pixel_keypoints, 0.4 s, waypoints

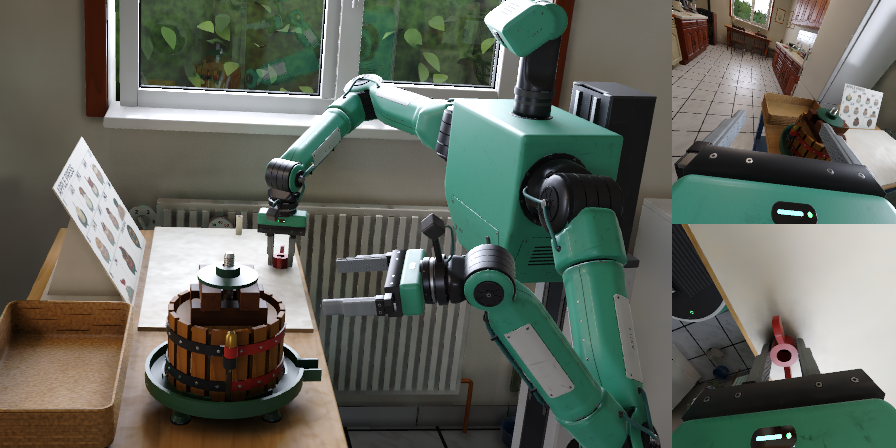R -131 86 2140, -7 94 32, -100 -8 1, 35. L 4 86 1272, -98 7 20, 16 -42 89, 110. Base. Camera 801, 7 -94 -32

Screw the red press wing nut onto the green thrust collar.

R446467490448540491439538490 L586583500 B500500500
